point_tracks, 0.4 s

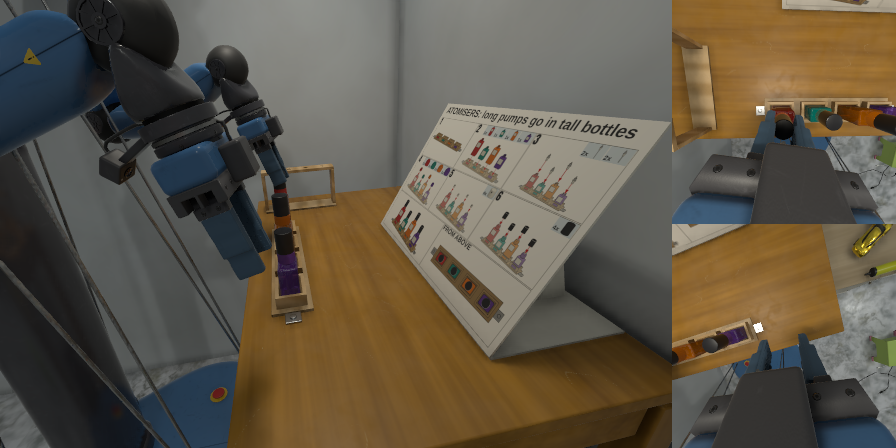R -91 31 347, 35 85 39, 6 39 -92, 41. L -120 -101 681, 37 85 37, 0 40 -92, 26. Base. Camera 315, -5 -92 -40
0: (193.2, 147.5, 0.301)
1: (256.2, 239.5, 0.375)
2: (245.8, 266.3, 0.319)
10: (252.4, 120.6, 0.636)
11: (277.0, 178.2, 0.660)
12: (280.4, 172.6, 0.702)
base: (0.000, 0.000, 0.000)

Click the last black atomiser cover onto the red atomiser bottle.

0: (194.9, 147.2, 0.301)
1: (257.3, 239.2, 0.375)
2: (247.1, 265.9, 0.320)
10: (252.1, 120.7, 0.636)
11: (276.3, 179.1, 0.654)
12: (280.6, 172.0, 0.707)
